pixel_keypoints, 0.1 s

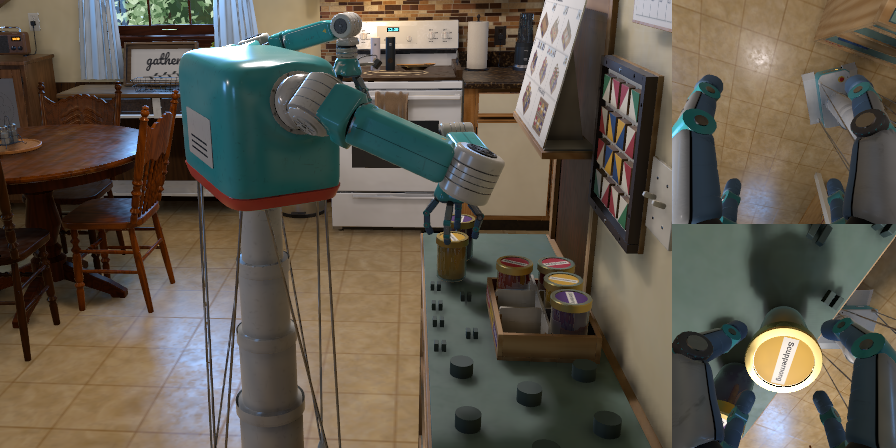R 260 18 1692, 2 95 33, -94 -10 33, 86, tips 0 -50 123, 50 0 123, 0 50 123, -50 0 123. L 33 -341 2137, 2 95 32, 83 16 -53, 126, tips 0 73 123, 73 0 123, 0 -73 123, -73 0 123. Base. Camera 687, -2 -95 -32

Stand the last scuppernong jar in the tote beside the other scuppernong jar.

R616440502636521503593514501t500507500i490500499m500490499r510500499 L510254500 B500500500
